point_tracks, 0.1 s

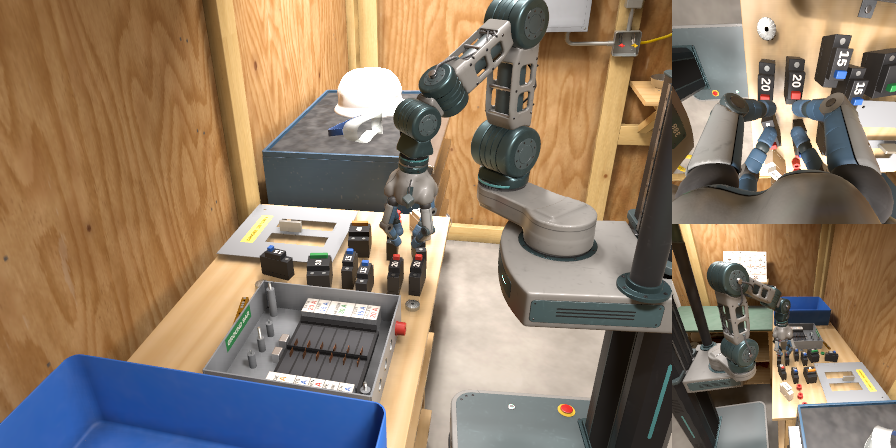R 154 24 1191, -1 86 51, -56 -43 71, 35, tips 0 -27 157, 28 0 157, 0 27 157, -27 0 157. Base. Camera 704, -6 -88 -47
0: (410.5, 184.3, 1.130)
1: (414.7, 239.6, 1.172)
2: (398.1, 228.4, 1.211)
3: (0.000, -0.027, 0.157)
4: (0.028, 0.000, 0.157)
5: (0.000, 0.027, 0.157)
6: (-0.027, 0.000, 0.157)
base: (0.000, 0.000, 0.000)

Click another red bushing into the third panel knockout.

0: (399.5, 172.1, 1.191)
1: (410.2, 224.6, 1.229)
2: (394.2, 216.2, 1.270)
5: (0.000, 0.026, 0.157)
6: (-0.028, 0.000, 0.157)
